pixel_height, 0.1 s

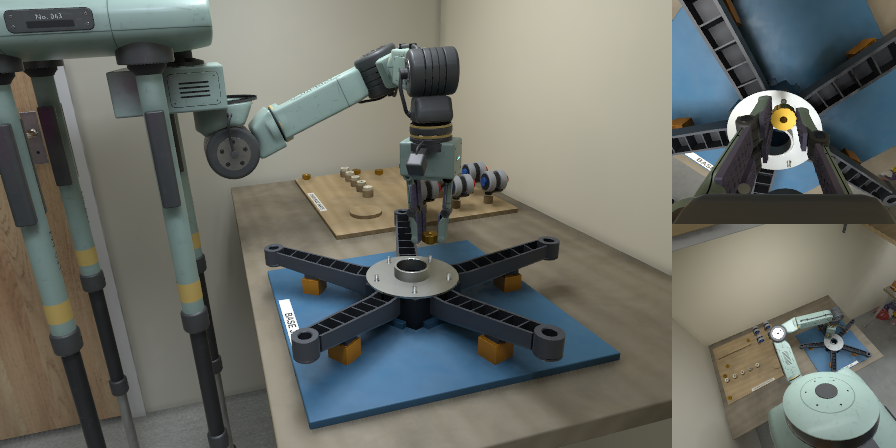R 137 297 748, 1 100 0, 89 -1 -45, 25. Base. Camera 419, -2 35 94, 100 6 0

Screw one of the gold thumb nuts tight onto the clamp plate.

R429230120500500500475 B500500500
